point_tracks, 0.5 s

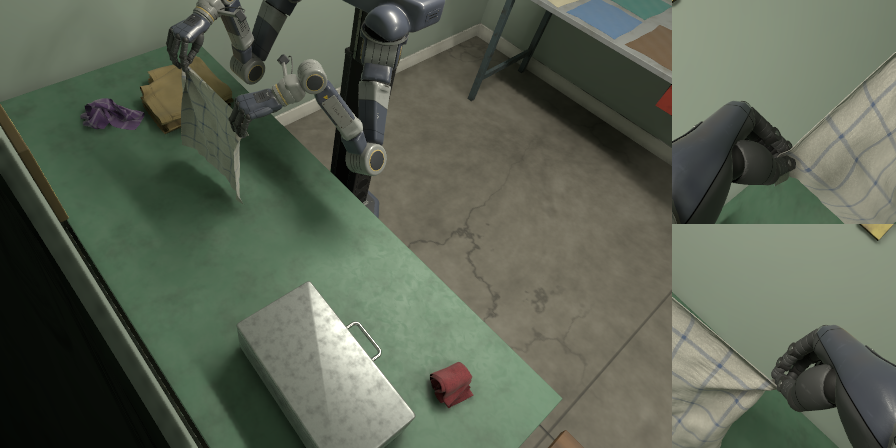R -422 -443 1358, -32 81 49, -44 33 -84, 0, tips 16 50 120, 23 55 125, 3 55 124, -13 52 122, -28 54 110. L -257 -258 1276, -50 58 65, 79 -1 61, 0, tips 14 -42 125, 22 -50 126, 4 -49 125, -13 -47 122, -28 -49 109. Base. Camera 2041, 10 -59 -80
0: (191.6, 21.3, 1.299)
1: (186.7, 64.7, 1.366)
2: (181.7, 65.1, 1.349)
3: (0.016, 0.050, 0.120)
4: (0.023, 0.055, 0.125)
5: (0.003, 0.055, 0.124)
6: (-0.013, 0.052, 0.122)
7: (-0.028, 0.054, 0.110)
10: (255.2, 90.8, 1.198)
11: (240.9, 125.6, 1.282)
12: (234.0, 124.7, 1.270)
13: (0.014, -0.042, 0.125)
14: (0.022, -0.050, 0.126)
15: (0.004, -0.049, 0.125)
16: (-0.013, -0.047, 0.122)
17: (-0.028, -0.049, 0.109)
base: (0.000, 0.000, 0.000)

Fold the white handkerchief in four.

0: (193.7, 23.1, 1.301)
1: (188.9, 66.1, 1.370)
2: (184.0, 66.6, 1.353)
3: (0.019, 0.065, 0.112)
4: (0.020, 0.042, 0.119)
5: (0.004, 0.049, 0.121)
10: (255.7, 83.4, 1.182)
11: (241.7, 121.4, 1.261)
12: (234.6, 120.3, 1.249)
13: (0.019, -0.073, 0.110)
14: (0.019, -0.033, 0.118)
15: (0.005, -0.040, 0.121)
16: (-0.013, -0.048, 0.122)
